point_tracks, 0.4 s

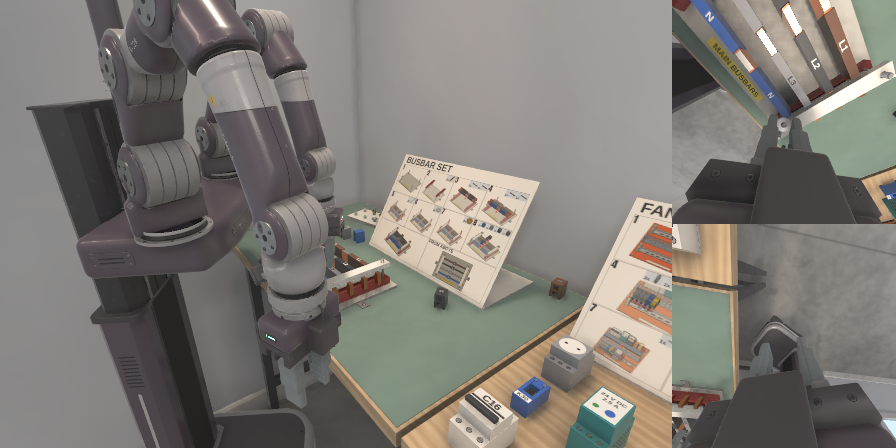R -37 209 479, 5 92 38, -62 33 -71, 36. L -27 83 834, 6 92 38, 97 4 -24, 19. Base. Camera 1361, -6 -92 -38
0: (298.7, 305.7, 0.433)
1: (320.9, 368.6, 0.499)
2: (292.3, 396.0, 0.459)
10: (319.1, 210.5, 0.788)
11: (331.5, 259.9, 0.829)
12: (315.0, 258.8, 0.839)
base: (0.000, 0.000, 0.000)

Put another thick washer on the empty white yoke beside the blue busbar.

0: (298.9, 305.6, 0.433)
1: (321.0, 368.5, 0.499)
2: (292.5, 395.8, 0.459)
10: (317.1, 217.4, 0.775)
11: (325.5, 267.3, 0.817)
12: (316.9, 266.6, 0.822)
